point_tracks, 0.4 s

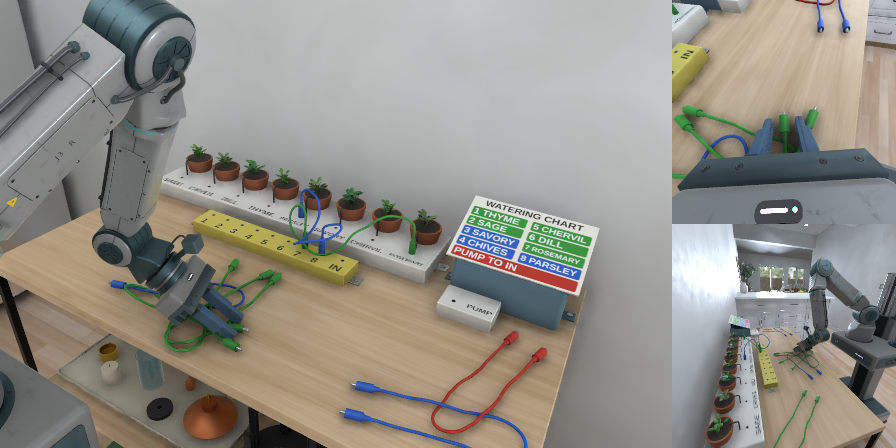R -176 168 905, 70 65 29, -12 51 -85, 32. Base. Camera 625, 4 -86 -51
0: (174.0, 278.6, 0.870)
1: (234.6, 312.9, 0.927)
2: (225.8, 333.3, 0.883)
base: (0.000, 0.000, 0.000)

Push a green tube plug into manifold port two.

0: (174.5, 279.3, 0.871)
1: (232.1, 319.8, 0.915)
2: (228.7, 327.7, 0.897)
